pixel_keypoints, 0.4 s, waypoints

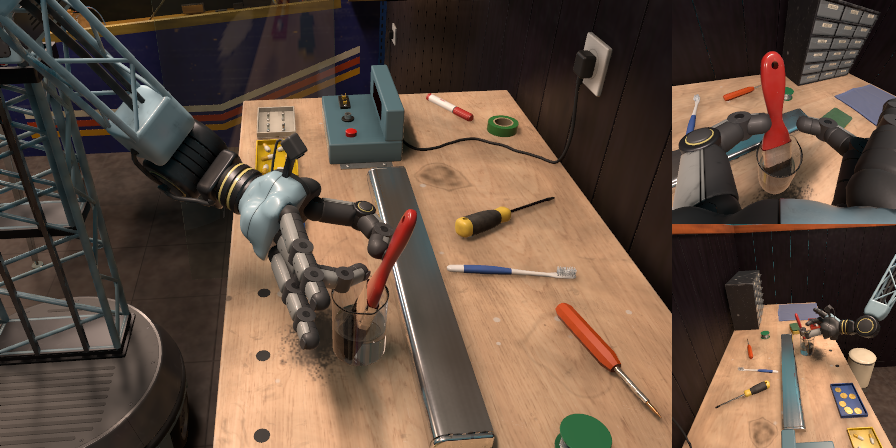R 44 46 723, 85 47 -25, -47 45 -75, 30, tips 0 -28 158, 30 125 157, 0 26 160, -30 122 159. Camera 610, -1 -81 -59

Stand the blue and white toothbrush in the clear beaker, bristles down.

R438430526530484529510514526t500500500i500500500m500500500r500503497
